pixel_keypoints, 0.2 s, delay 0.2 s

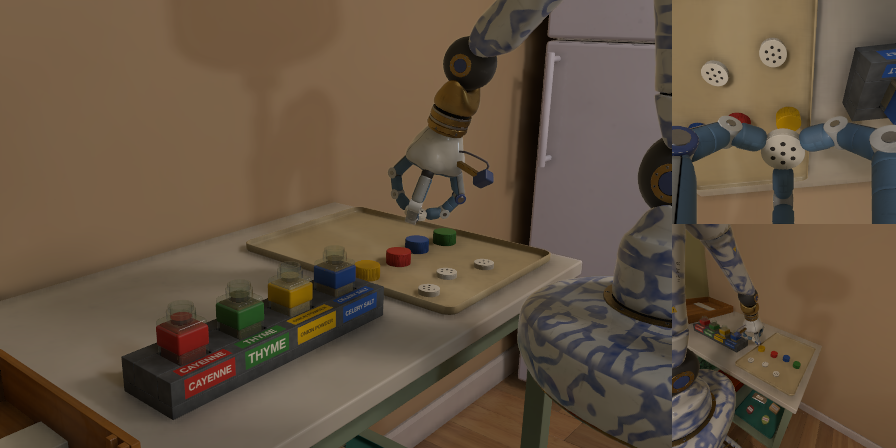R 121 -12 1127, -26 85 46, -94 -13 -30, 30, tips 0 -24 132, 20 11 131, -20 11 132. Base. Camera 444, 0 -96 -29

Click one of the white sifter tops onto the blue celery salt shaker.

R547375451543492441521491444t500502499i497498498m503498499 B500500500
